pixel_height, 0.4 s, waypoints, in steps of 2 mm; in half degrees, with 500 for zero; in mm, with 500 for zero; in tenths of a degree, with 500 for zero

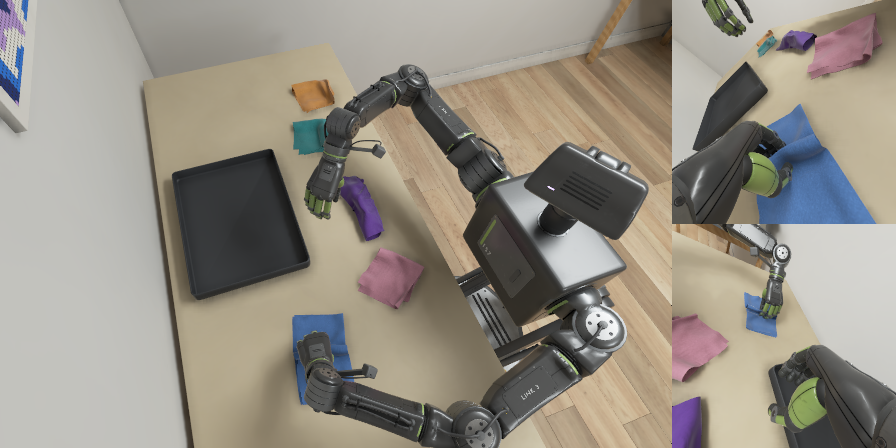R -10 886 597, 1 100 -1, -44 0 -90, 41, tips 15 19 124, 21 75 125, 4 75 125, -12 76 122, -28 78 109. L -29 1042 252, -1 100 3, 20 3 -98, 8, tips 17 -43 120, 21 -63 123, 4 -69 123, -13 -68 122, -28 -70 109. Base. Camera 1835, 0 85 52, 100 0 0

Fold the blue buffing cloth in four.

R329206474500500500501t500500500i500500500m500500500r500500500l500500500 L322357395499500499492t500496499i500505499m500505500r500505500l500505500 B500500500
